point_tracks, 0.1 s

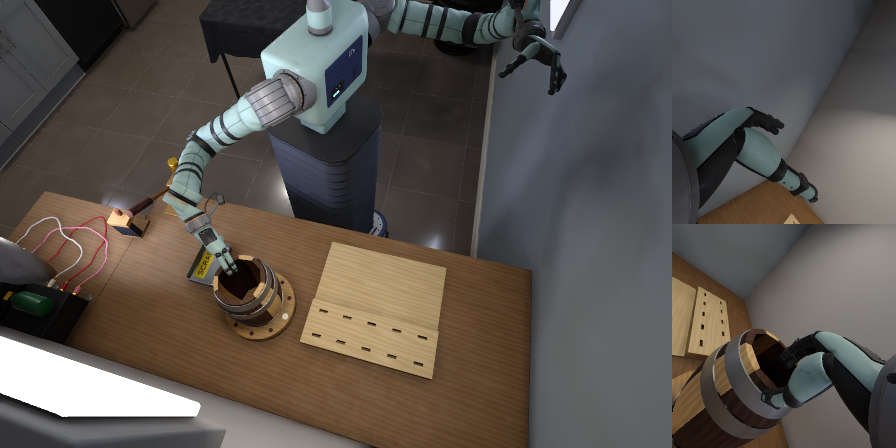R -278 103 930, 24 69 68, 49 52 -70, 44, tips 12 11 104, 17 68 105, 3 67 105. L 388 -292 717, -58 80 -16, -76 -45 47, 81, tips 13 10 103, 18 -89 104, 3 -89 105. Base. Camera 1115, -5 -48 -88
0: (206.9, 231.0, 0.848)
1: (225.7, 255.0, 0.952)
2: (232.5, 269.5, 0.908)
3: (0.012, 0.011, 0.104)
4: (0.017, 0.068, 0.105)
5: (0.003, 0.067, 0.105)
10: (555.3, 36.0, 0.736)
11: (502.5, 72.5, 0.741)
12: (552.9, 85.5, 0.694)
13: (0.013, 0.010, 0.103)
14: (0.018, -0.089, 0.104)
15: (0.003, -0.089, 0.105)
base: (0.000, 0.000, 0.000)

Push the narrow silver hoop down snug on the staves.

0: (205.5, 229.7, 0.843)
1: (224.6, 254.0, 0.947)
2: (231.4, 268.4, 0.902)
3: (0.013, 0.012, 0.105)
10: (555.3, 36.3, 0.736)
11: (502.5, 72.7, 0.740)
12: (552.9, 85.9, 0.693)
